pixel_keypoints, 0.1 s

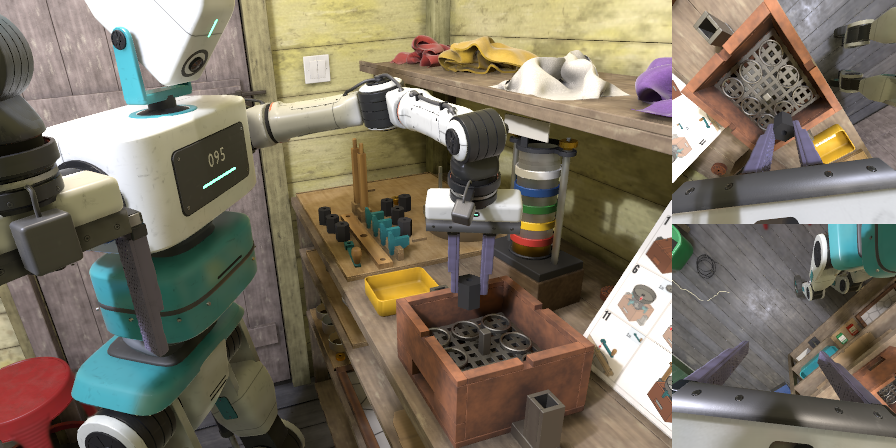R -212 133 403, 7 91 40, 61 -36 71, 128. L 213 96 774, 13 81 57, -97 -3 26, 33. Base. Camera 1403, -7 -92 -40

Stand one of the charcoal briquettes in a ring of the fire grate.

R201546500 L632510510616597507643600511 B500500500
